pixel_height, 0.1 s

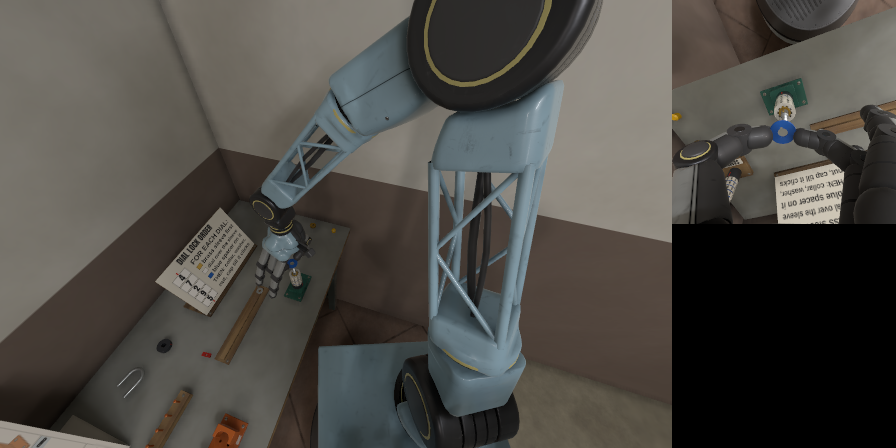R -137 671 407, 0 100 0, -64 0 -77, 23, tips 0 -25 158, 30 103 172, 0 21 160, -30 102 172. Base. Camera 820, 0 76 65, 100 0 0

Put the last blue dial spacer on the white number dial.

R292266133499497499486t500502499i500499500m500496499r500500500 B500500500
